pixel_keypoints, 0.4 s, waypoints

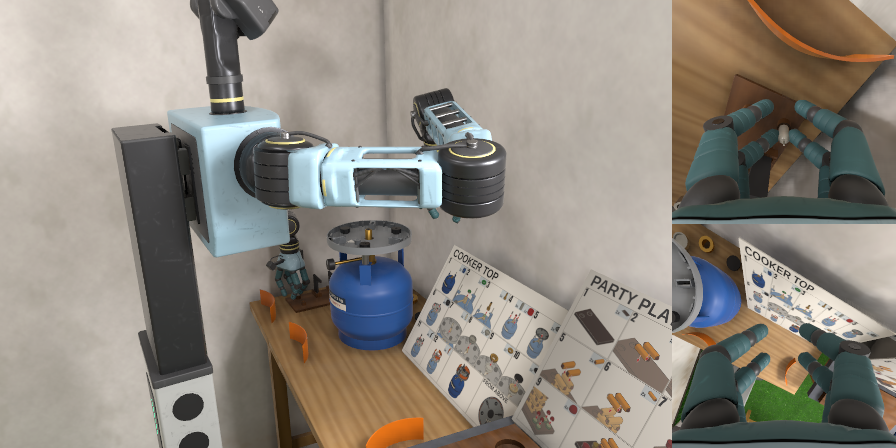R 234 -29 1169, 23 84 50, 76 16 -63, 32, tips 19 -24 131, 19 24 131, -19 24 131, -19 -24 131. L -131 208 1743, 5 95 31, -75 -17 65, 21, tips 19 19 131, 19 -19 131, -19 -12 129, -19 12 129. Base. Camera 1466, -5 -95 -31

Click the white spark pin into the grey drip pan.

R604400500602475498622480502t500501500i500500500m500500500r500500500 L454535496451587498462593494t500500500i500500500m500517492r500483492 B500500500
